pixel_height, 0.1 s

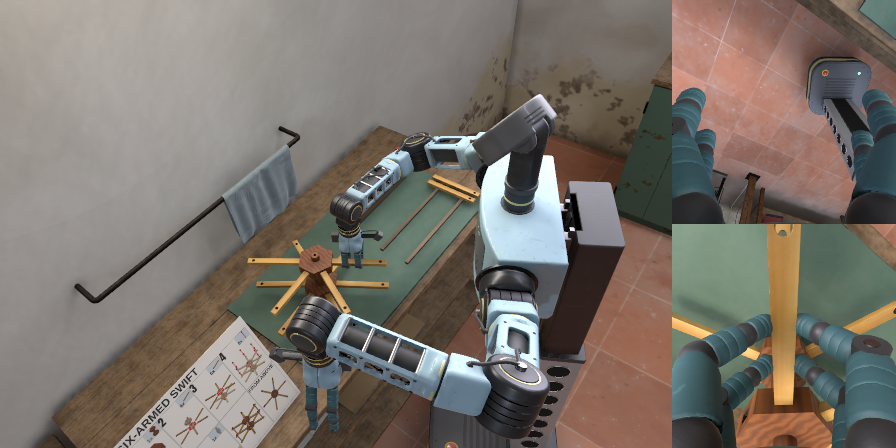R -86 1226 988, 0 100 -1, -11 -1 -99, 11, tips 18 -14 129, 19 14 130, -19 13 130, -19 -14 130. L -115 921 447, 0 100 0, 17 0 99, 112, tips 19 66 131, 19 -66 131, -19 -66 131, -19 66 131. Base. Camera 1404, -8 73 68, 99 11 0

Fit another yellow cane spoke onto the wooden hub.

R352262179500507500489t500518492i500471483m500471484r500528484 L329388482
